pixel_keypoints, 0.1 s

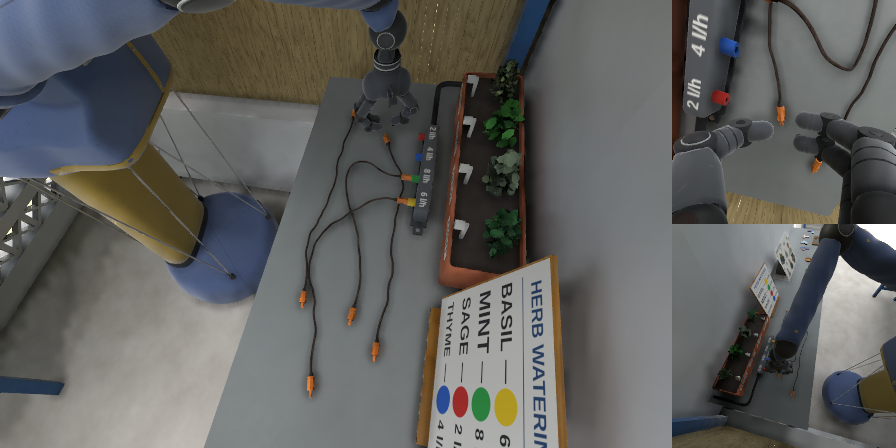R 132 -266 933, 11 47 87, -99 10 7, 24, tips 0 -24 159, 15 23 160, -15 23 160. Base. Camera 785, -10 -47 -88

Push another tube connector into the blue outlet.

R549296500558349500539352501t500500501i500500500m500500501 B500500500
